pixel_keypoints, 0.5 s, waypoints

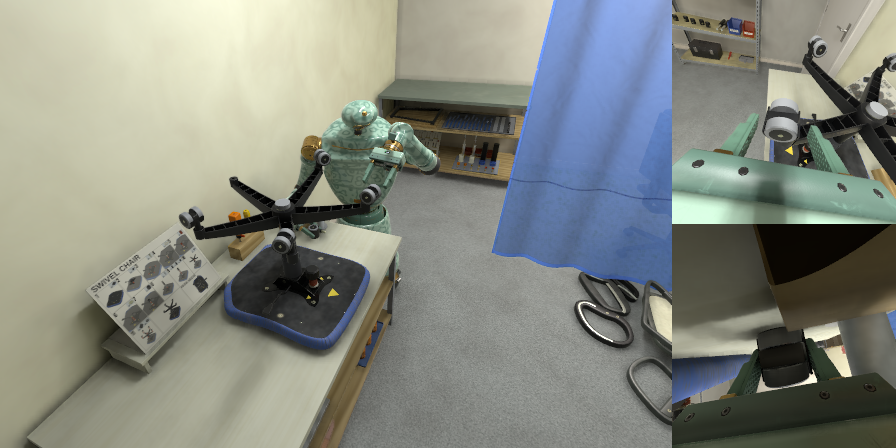R -102 42 1849, 79 61 -6, 46 -52 72, 57. L 133 -141 1225, -45 84 -29, -83 -28 48, 68. Base. Camera 1745, -5 -82 -57

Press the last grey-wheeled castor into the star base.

R460485495475512498482502492 L553394500527431501550440500 B500500500
